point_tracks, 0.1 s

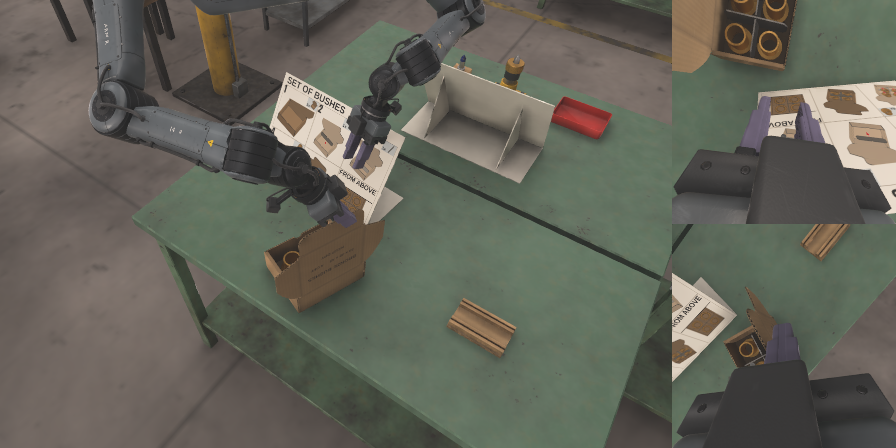R 23 -10 994, 52 43 74, 24 76 -61, 0. L 44 -159 1202, -33 74 58, -56 -65 51, 32. Base. Camera 1093, 1 -63 -78
0: (313.5, 189.9, 0.906)
1: (345.2, 214.5, 1.000)
2: (347.7, 222.0, 0.988)
10: (371.5, 114.9, 1.132)
11: (347.0, 151.8, 1.215)
12: (359.2, 164.1, 1.189)
base: (0.000, 0.000, 0.000)

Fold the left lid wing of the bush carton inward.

0: (313.6, 190.0, 0.905)
1: (345.3, 214.6, 1.000)
2: (347.8, 222.1, 0.988)
10: (375.7, 123.1, 1.114)
11: (350.7, 159.9, 1.197)
12: (363.2, 172.6, 1.171)
